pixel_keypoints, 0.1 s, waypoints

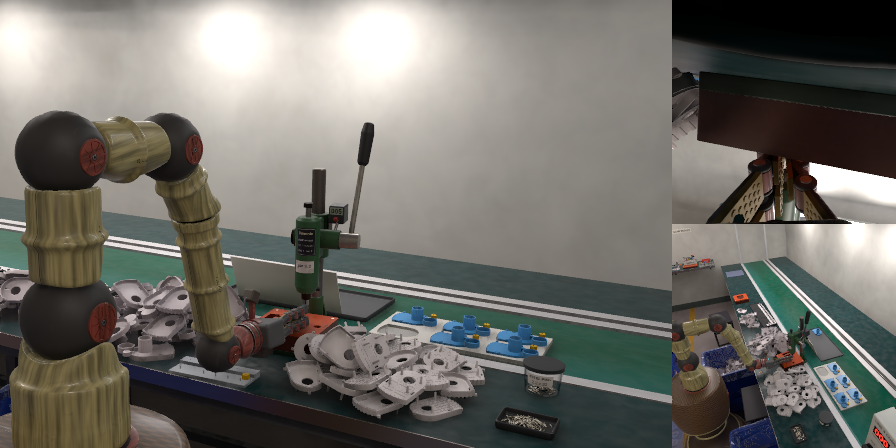R -78 199 1665, 51 -12 85, -86 4 52, 1. Base. Camera 596, 3 -98 -20

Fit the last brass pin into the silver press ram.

R431652499466632501460632499 B500500500
